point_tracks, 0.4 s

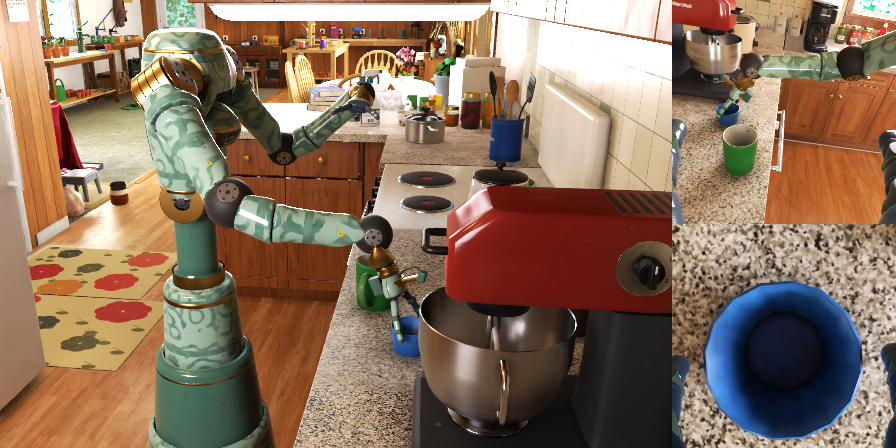R 129 175 1117, 38 92 12, -44 30 -85, 83, tips 0 -50 96, 0 49 97. L 44 -246 1450, -12 44 -89, -99 -12 7, 83, tips 0 50 96, 0 -49 97. Camera 579, 0 -94 -33
0: (383.7, 261.4, 1.102)
1: (419.4, 312.0, 1.161)
2: (399.0, 337.6, 1.073)
3: (0.000, -0.050, 0.096)
4: (0.000, 0.049, 0.097)
10: (359.1, 99.3, 1.557)
11: (331.9, 111.3, 1.453)
12: (377.5, 116.1, 1.446)
13: (0.000, 0.050, 0.096)
14: (0.000, -0.049, 0.097)

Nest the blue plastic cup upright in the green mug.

0: (384.1, 261.4, 1.103)
1: (418.5, 313.6, 1.155)
2: (400.9, 335.8, 1.079)
3: (0.000, -0.040, 0.096)
4: (0.000, 0.039, 0.097)
